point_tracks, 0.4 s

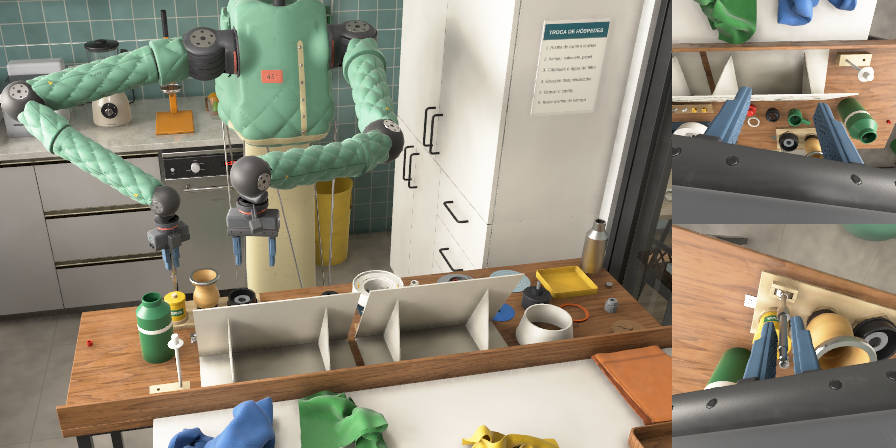R -484 118 2105, -1 88 48, 76 -31 57, 16. L -183 80 1618, -1 88 48, -100 -3 3, 64. Base. Camera 2081, 1 -88 -48
0: (166.9, 227.4, 2.048)
1: (165.8, 265.0, 2.095)
2: (176.5, 260.9, 2.116)
10: (252.0, 211.7, 1.560)
11: (236.1, 257.9, 1.619)
12: (273.1, 259.0, 1.616)
base: (0.000, 0.000, 0.000)

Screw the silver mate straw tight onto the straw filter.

0: (166.8, 227.5, 2.048)
1: (168.1, 264.1, 2.100)
2: (174.1, 261.8, 2.111)
10: (252.2, 211.8, 1.560)
11: (236.2, 257.9, 1.619)
12: (273.2, 259.0, 1.616)
